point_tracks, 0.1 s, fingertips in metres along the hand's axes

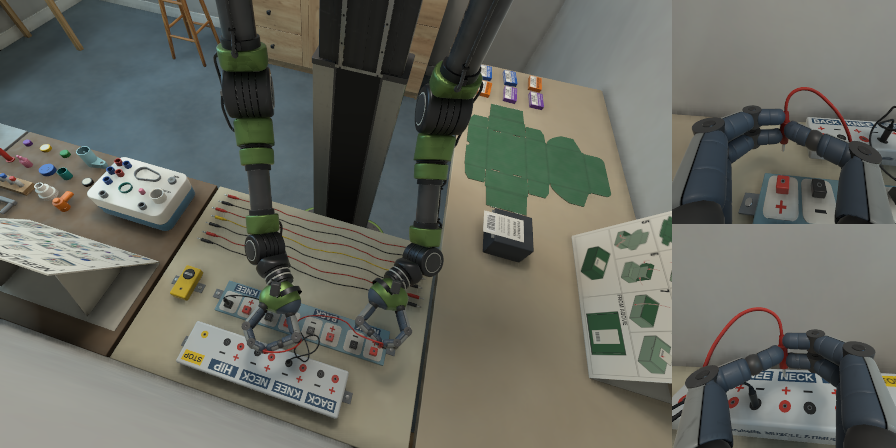R -145 261 622, -20 84 -50, -97 -23 1, 0, tips 0 -9 126, 12 7 130, -12 8 130. L 96 262 657, -21 85 -49, -98 -18 11, 0, tips 0 9 126, 12 -8 130, -12 -8 130. Base. Camera 810, 6 -52 -85
0: (280.2, 295.5, 0.682)
1: (267.7, 354.0, 0.622)
2: (258.0, 351.7, 0.622)
3 thumb: (0.000, -0.009, 0.126)
4 index: (0.012, 0.007, 0.130)
5 middle: (-0.012, 0.008, 0.130)
10: (387.5, 292.5, 0.715)
11: (375.6, 345.6, 0.658)
12: (385.0, 347.7, 0.656)
13 thumb: (0.000, 0.009, 0.126)
14 index: (0.012, -0.008, 0.130)
15 middle: (-0.012, -0.008, 0.130)
base: (0.000, 0.000, 0.000)

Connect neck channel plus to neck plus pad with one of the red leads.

0: (281.0, 297.3, 0.692)
1: (268.7, 355.0, 0.632)
2: (259.2, 352.7, 0.632)
3 thumb: (0.000, 0.007, 0.113)
4 index: (0.012, -0.009, 0.120)
5 middle: (-0.012, -0.008, 0.120)
10: (386.3, 294.0, 0.726)
11: (374.5, 346.3, 0.668)
12: (383.8, 348.4, 0.666)
13 thumb: (0.000, -0.008, 0.113)
14 index: (0.012, 0.008, 0.119)
15 middle: (-0.012, 0.009, 0.119)
